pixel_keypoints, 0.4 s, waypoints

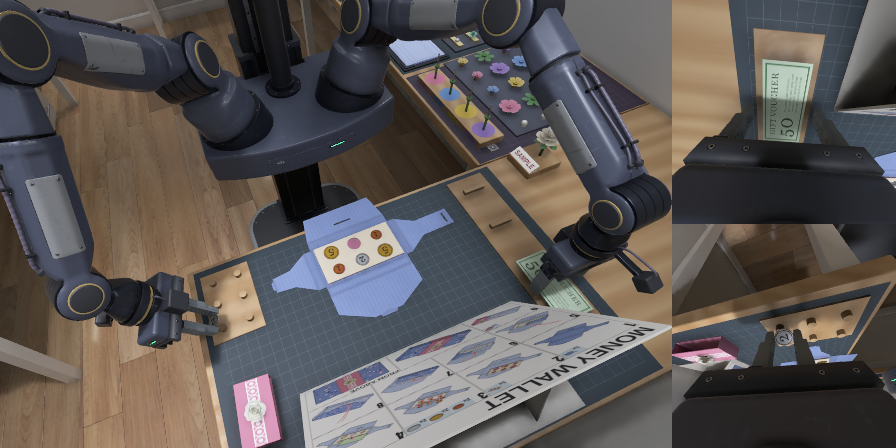R -230 177 694, 58 37 72, -18 -81 56, 26. L 405 99 694, 6 56 83, -93 33 -15, 85. Base. Camera 694, -7 -56 -82

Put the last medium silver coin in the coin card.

R404541533440595545438567539 L752529500 B500500500
